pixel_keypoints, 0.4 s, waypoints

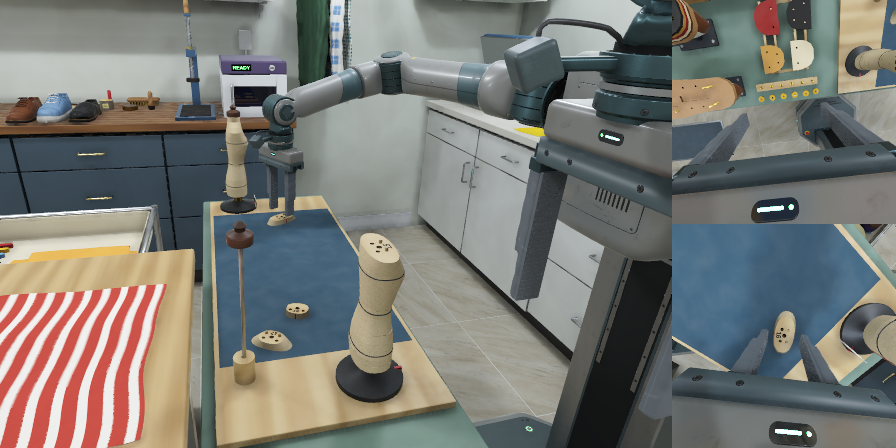R -147 -44 1235, -3 92 40, -71 -30 64, 56. L 190 83 353, -3 92 40, -27 -39 88, 128. Base. Camera 509, 3 -92 -40

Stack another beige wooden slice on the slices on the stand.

R444425509454494509436481508 L788438500 B500500500
